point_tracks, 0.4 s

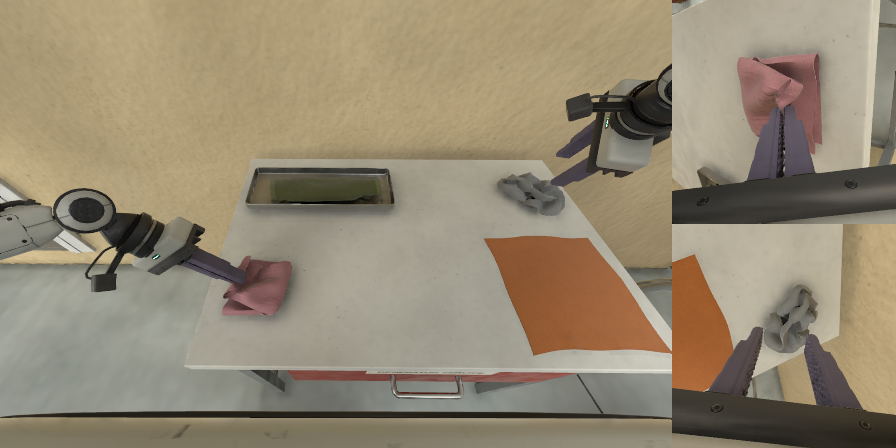R 455 -114 515, 23 19 95, 29 -95 12, 50. L -202 110 530, 61 49 62, -80 40 46, 3. Base. Head 0 52. Camera 1327, 0 -62 -79
0: (609.9, 135.3, 0.401)
1: (559.4, 182.3, 0.511)
2: (565.8, 149.9, 0.519)
10: (179.5, 251.6, 0.455)
11: (233.4, 278.0, 0.535)
12: (240.4, 274.6, 0.524)
base: (0.000, 0.000, 0.000)
head: (0.002, 0.907)

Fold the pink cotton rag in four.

10: (178.9, 252.7, 0.457)
11: (233.6, 278.4, 0.536)
12: (239.5, 275.4, 0.527)
head: (0.002, 0.908)
